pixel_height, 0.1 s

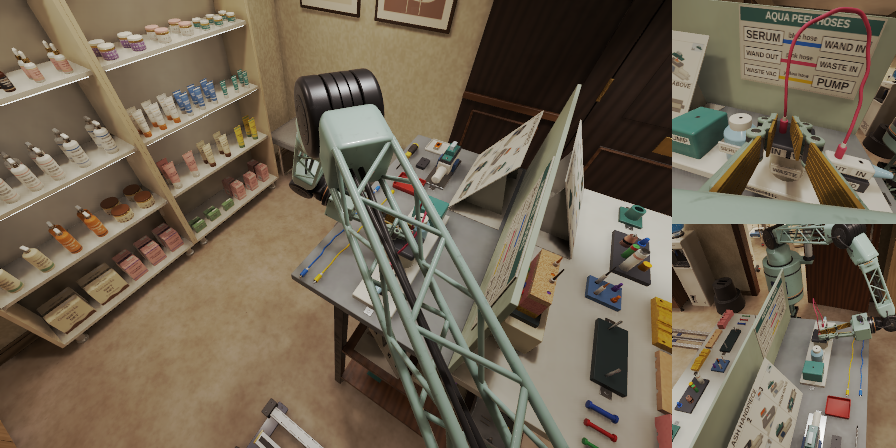R 207 677 586, 89 23 -40, -41 0 -91, 27. Base. Camera 807, 0 74 67, 100 0 0

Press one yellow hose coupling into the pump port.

R402228133501500501500 B500500500
